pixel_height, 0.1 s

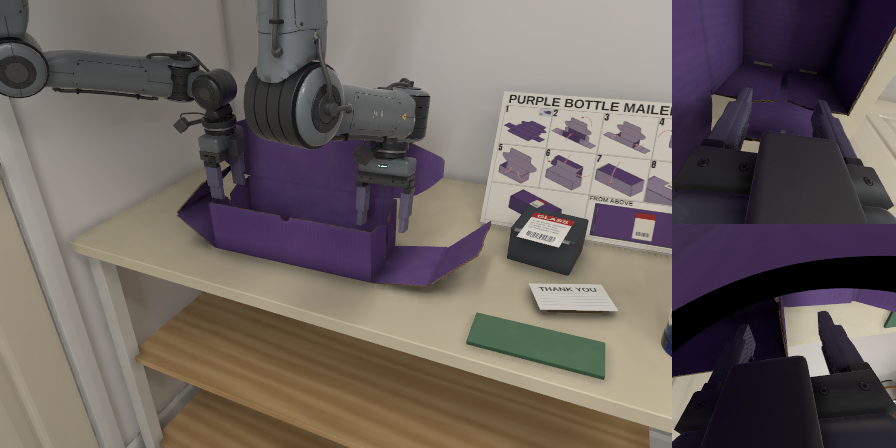R 72 458 856, -9 97 -22, 91 -1 -42, 72. L -247 450 1026, 0 100 1, -42 1 -91, 68. Base. Camera 567, -2 47 88, 100 3 0

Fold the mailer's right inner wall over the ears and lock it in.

R399209138504502492522 L227188109499500501501 B500500500
